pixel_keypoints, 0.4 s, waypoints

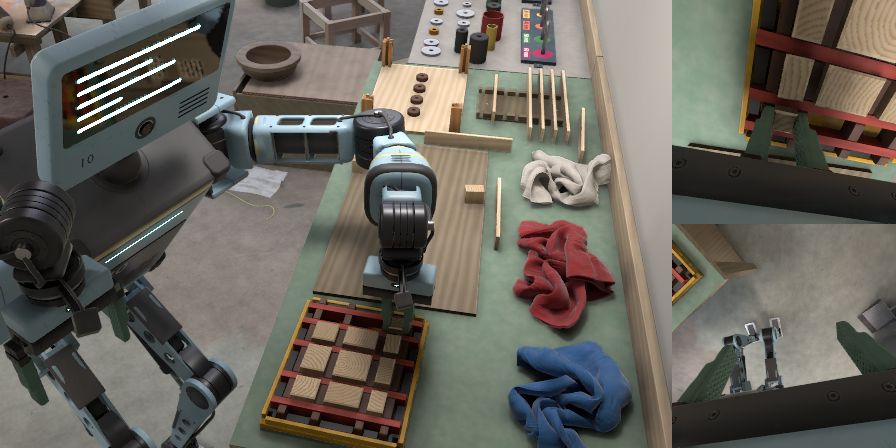R -305 164 854, 1 78 62, -60 50 -62, 110. L 103 166 1196, 1 79 61, -97 -14 20, 23. Base. Camera 930, -1 -78 -62

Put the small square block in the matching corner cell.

R223595500290655500201755500 L563566500553643499566647502 B500500500
